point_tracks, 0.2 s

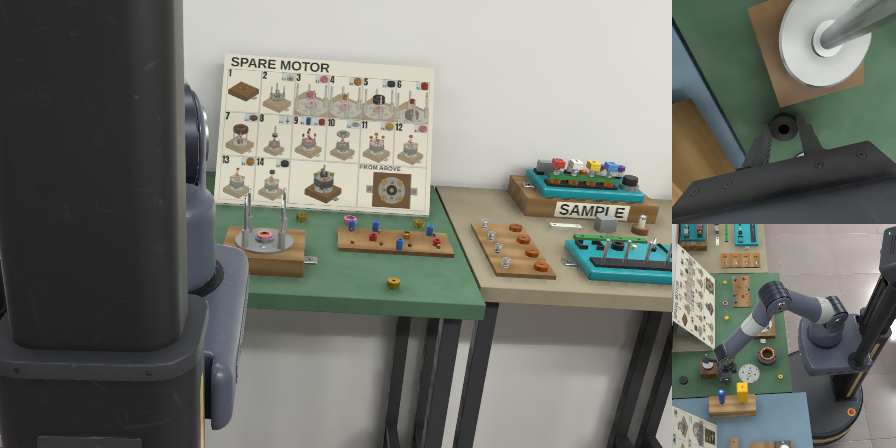R -388 -41 1260, -7 92 38, 100 6 4, 37. Base. Camera 491, 7 -92 -38
0: (121.7, 137.7, 1.214)
1: (109.5, 199.8, 1.259)
2: (140.5, 201.6, 1.261)
base: (0.000, 0.000, 0.000)

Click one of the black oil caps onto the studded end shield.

0: (121.3, 137.6, 1.214)
1: (119.2, 200.3, 1.260)
2: (130.2, 200.9, 1.260)
